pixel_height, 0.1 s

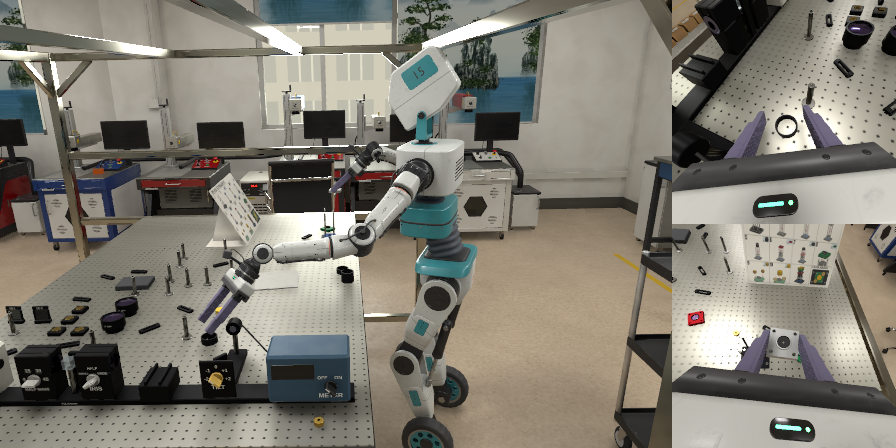R -17 507 2228, -71 70 11, 16 0 99, 53. L -392 680 1261, -63 70 -35, -48 0 88, 69. Base. Camera 741, -1 29 96, 100 2 0

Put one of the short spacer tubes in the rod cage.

R334187234500500500490 L206323060500500500500 B500500500
